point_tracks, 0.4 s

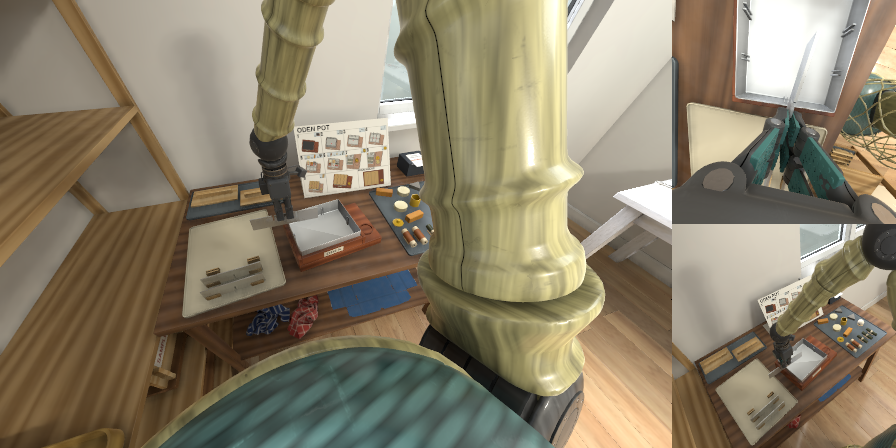R -159 -32 693, -1 70 72, 29 69 -67, 2. Head -33 46. Camera 651, 0 -70 -72
0: (276.7, 180.3, 0.607)
1: (283.3, 210.3, 0.701)
2: (284.2, 215.1, 0.686)
head: (-0.570, 0.798)

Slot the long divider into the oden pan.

0: (309.8, 175.3, 0.640)
1: (312.2, 204.8, 0.733)
2: (313.4, 208.7, 0.720)
head: (-0.568, 0.798)
